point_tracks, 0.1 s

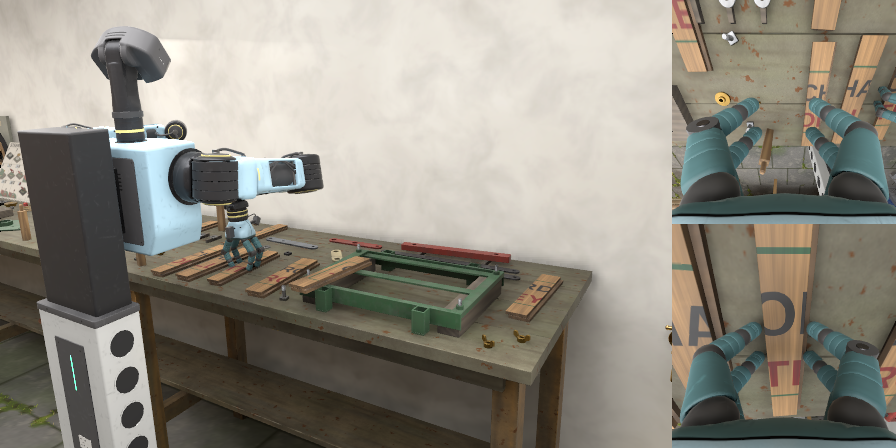R -268 117 1639, 10 97 22, 86 3 -50, 46, tips 19 -31 131, 19 31 131, -19 31 131, -19 -31 131. L -482 -71 1770, 4 97 25, 83 11 -55, 51, tips 19 33 131, 19 -34 131, -19 -34 131, -19 34 131. Base. Camera 1357, -4 -97 -25
0: (238.1, 223.2, 1.612)
1: (234.9, 262.3, 1.655)
2: (252.6, 263.7, 1.622)
3: (0.019, -0.031, 0.131)
4: (0.019, 0.031, 0.131)
5: (-0.019, 0.031, 0.131)
6: (-0.019, -0.031, 0.131)
10: (178.6, 162.8, 1.740)
11: (190.4, 201.4, 1.751)
12: (175.1, 199.5, 1.789)
13: (0.019, 0.033, 0.131)
14: (0.019, -0.034, 0.131)
15: (-0.019, -0.034, 0.131)
16: (-0.019, 0.034, 0.131)
base: (0.000, 0.000, 0.000)

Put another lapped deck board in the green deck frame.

0: (238.2, 223.7, 1.612)
1: (235.6, 262.8, 1.654)
2: (252.0, 264.1, 1.623)
3: (0.019, -0.026, 0.131)
4: (0.019, 0.032, 0.131)
6: (-0.019, -0.024, 0.131)
10: (178.7, 162.8, 1.740)
11: (190.5, 201.5, 1.751)
12: (175.1, 199.5, 1.790)
13: (0.019, 0.034, 0.131)
